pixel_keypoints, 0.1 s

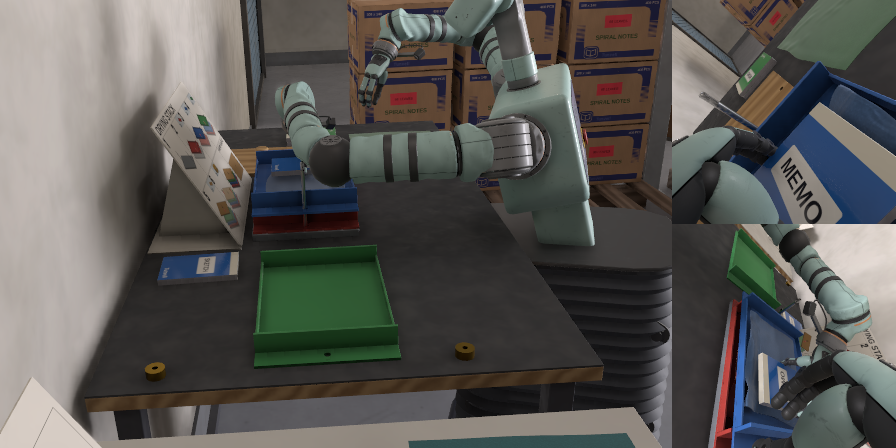R 88 -303 1793, -14 92 38, -51 26 -82, 27, tips 12 20 104, 18 59 105, 4 60 105. L -77 -141 1717, 3 92 39, 7 39 -92, 81, tips 13 14 101, 17 -93 101, 3 -94 102. Base. Camera 1444, -3 -92 -39

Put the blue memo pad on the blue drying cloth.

R542244500540315502529318498t500500500i500499500m500500500 L465339501t500485503i499516504m500506501 B500500500
